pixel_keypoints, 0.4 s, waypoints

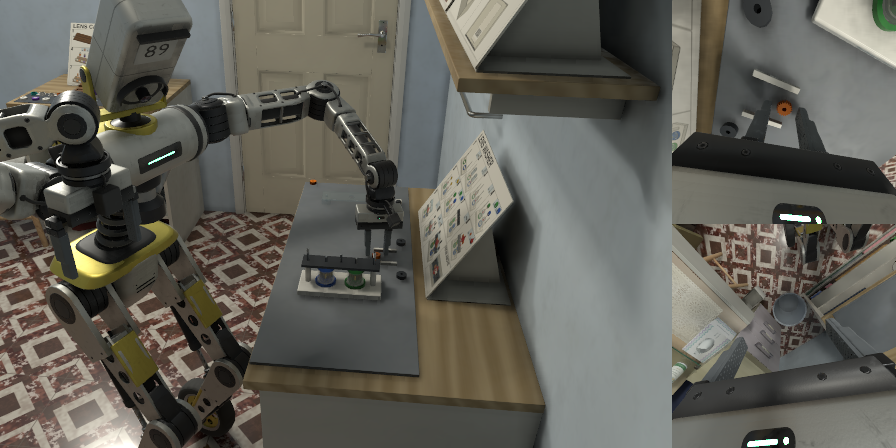R -352 40 841, -2 87 50, 49 -42 76, 110. L 103 65 1399, -2 87 50, -100 2 -9, 35. Base. Camera 1539, 2 -87 -50

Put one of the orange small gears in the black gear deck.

L542479502529542502550541502 B500500500
